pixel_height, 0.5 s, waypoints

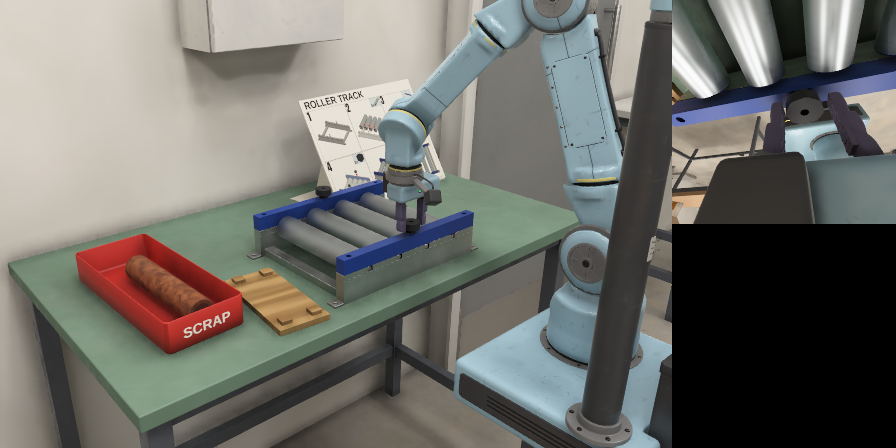R 126 476 1154, 1 100 1, 77 -1 64, 44. Base. Camera 589, 0 38 93, 100 1 0

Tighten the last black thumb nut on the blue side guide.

R413225112499381499500 B500500500
